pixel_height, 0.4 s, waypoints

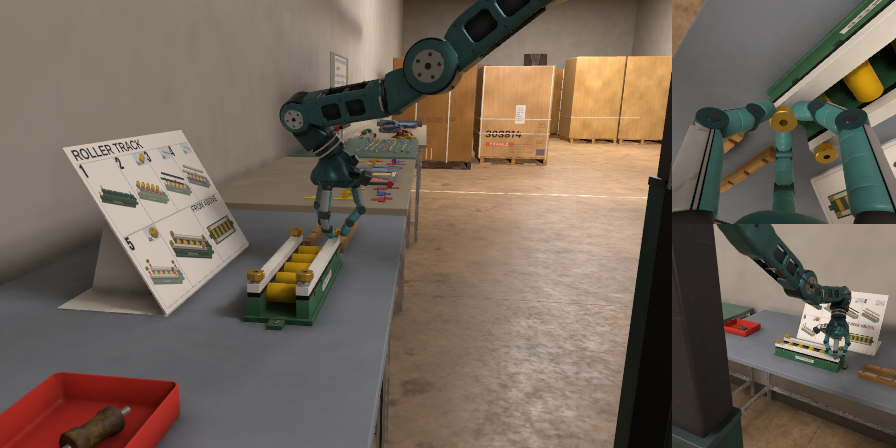R -3 270 1079, -2 100 1, -99 -2 -13, 21, tips 0 -19 151, 15 9 151, -17 10 151. Base. Camera 349, 0 23 97, 100 0 0

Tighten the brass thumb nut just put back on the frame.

R333228080498604503486t500513494i485492491m518490490 B500500500
